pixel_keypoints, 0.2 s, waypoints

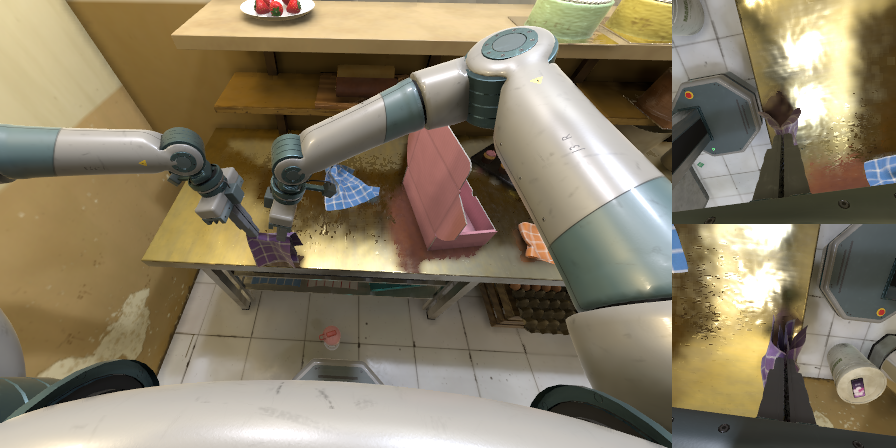R -142 29 650, -24 56 79, -8 80 -59, 3. L -222 19 658, 24 59 77, 8 -80 59, 2. Base. Head 3 54. Camera 671, 0 -58 -81

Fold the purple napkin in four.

R453465570449507550448512556 L398458569421501549420506556 B499500500
